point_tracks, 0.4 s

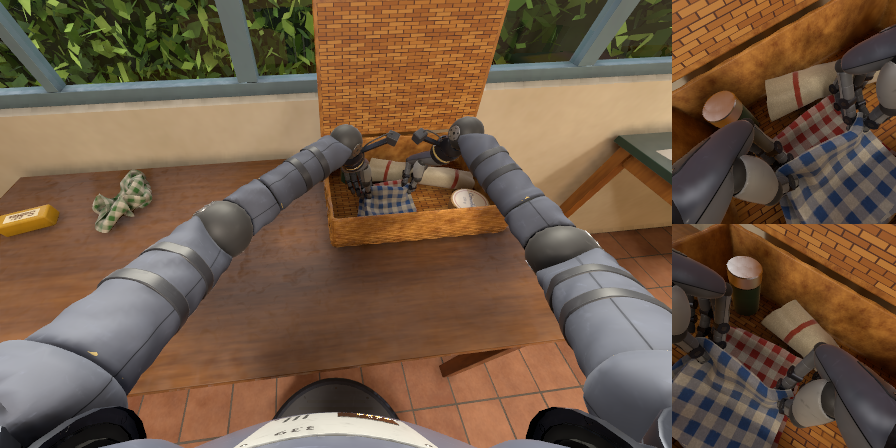R 208 -103 753, -22 82 53, -24 -57 78, 4, tips 8 42 123, 21 49 125, 4 72 124, -12 55 121, -28 89 109. L 94 -93 745, 29 77 57, -3 60 -80, 0, tips 17 -35 125, 25 -50 126, 4 -50 126, -12 -48 122, -27 -49 109. Base. Head 0 52. Camera 594, 0 -62 -79
0: (422.0, 148.4, 0.690)
1: (407.5, 189.9, 0.744)
2: (403.8, 186.1, 0.763)
3: (0.008, 0.042, 0.123)
4: (0.021, 0.049, 0.125)
5: (0.004, 0.072, 0.124)
6: (-0.012, 0.055, 0.121)
7: (-0.028, 0.089, 0.109)
10: (357.4, 153.0, 0.677)
11: (367.4, 192.8, 0.737)
12: (366.9, 189.3, 0.753)
13: (0.017, -0.035, 0.125)
14: (0.025, -0.050, 0.126)
15: (0.004, -0.050, 0.126)
16: (-0.012, -0.048, 0.122)
17: (-0.027, -0.049, 0.109)
base: (0.000, 0.000, 0.000)
head: (0.001, 0.907)

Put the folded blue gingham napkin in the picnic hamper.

0: (419.2, 145.0, 0.704)
1: (404.9, 185.6, 0.761)
2: (401.9, 182.6, 0.776)
3: (0.016, 0.048, 0.121)
4: (0.020, 0.041, 0.122)
7: (-0.028, 0.090, 0.108)
10: (356.2, 149.5, 0.692)
11: (366.1, 188.8, 0.752)
12: (365.6, 185.5, 0.768)
13: (0.017, -0.060, 0.116)
14: (0.019, -0.035, 0.120)
15: (0.005, -0.043, 0.122)
